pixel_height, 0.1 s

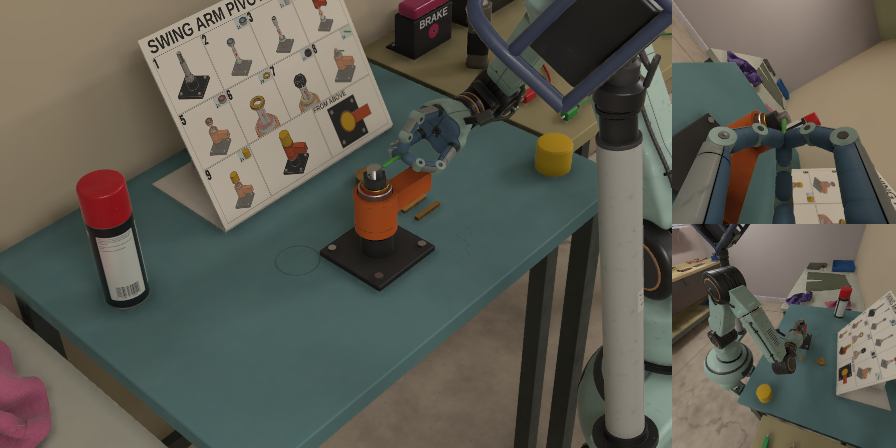R 53 935 1318, -70 0 -72, -62 -50 60, 0, tips 0 -8 132, 7 4 133, -6 4 133. Base. Camera 1104, -3 63 78, 100 5 0

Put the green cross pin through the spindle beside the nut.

R398155167500500500500t500505496i493496494m507496495 B500500500
